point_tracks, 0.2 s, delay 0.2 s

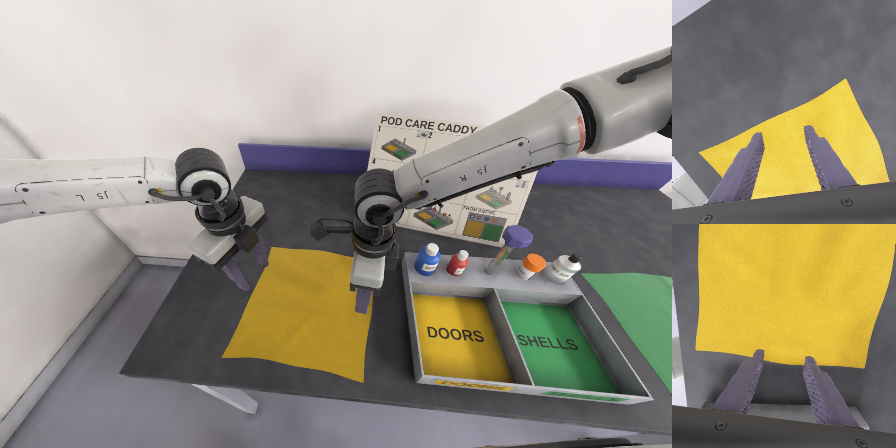R 57 146 508, 0 70 72, 20 -70 68, 53. L -180 105 527, 0 65 76, 47 -67 58, 54. Base. Head -5 46. Camera 532, 0 -69 -72
0: (367.8, 258.8, 0.422)
1: (360.2, 309.2, 0.483)
2: (364.5, 277.8, 0.532)
10: (234.4, 237.7, 0.436)
11: (262.7, 258.4, 0.548)
12: (240.1, 285.2, 0.505)
base: (0.000, 0.000, 0.000)
head: (-0.088, 0.804)

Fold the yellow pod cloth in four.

0: (366.6, 264.5, 0.432)
1: (359.8, 313.0, 0.494)
2: (363.2, 281.7, 0.543)
10: (238.6, 246.2, 0.458)
11: (260.9, 265.7, 0.570)
12: (246.6, 294.1, 0.521)
